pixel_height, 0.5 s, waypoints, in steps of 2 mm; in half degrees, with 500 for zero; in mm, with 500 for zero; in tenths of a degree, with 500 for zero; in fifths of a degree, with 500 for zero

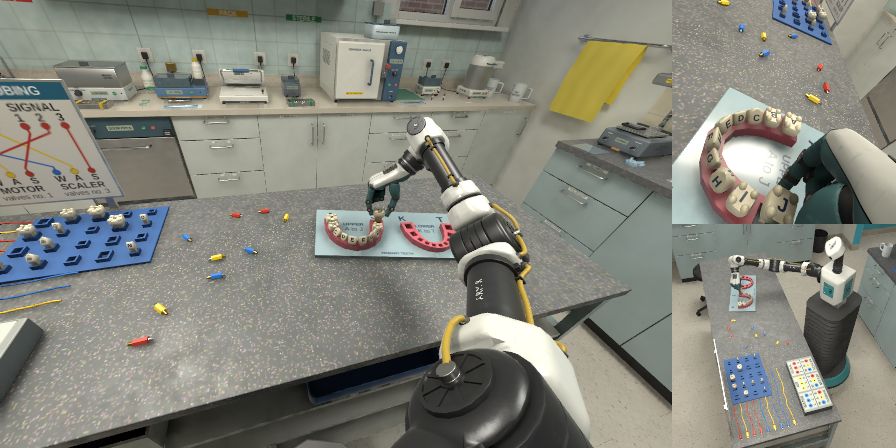R 149 431 591, -1 98 -18, -100 1 7, 17, tips 15 24 124, 15 67 126, 6 45 62, -10 43 56, -22 41 51. Base. Head -46 35. Camera 1385, 4 63 77, 100 -6 0

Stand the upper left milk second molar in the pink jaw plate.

R377212475500500500485t501516496i502483495m500500500r500500500l501499500 B500500500
